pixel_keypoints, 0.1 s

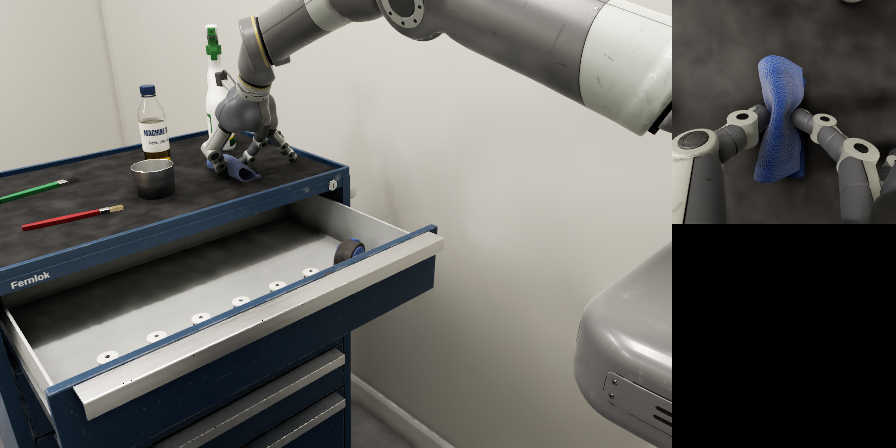R -204 -123 1121, -31 65 70, 76 -27 59, 20, tips 0 -26 176, 30 125 157, 0 17 178, -30 123 159. Camera 515, -1 -91 -41

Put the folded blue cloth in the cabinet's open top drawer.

R410339502392411505405407499t500506500i500500500m500495500r500502499
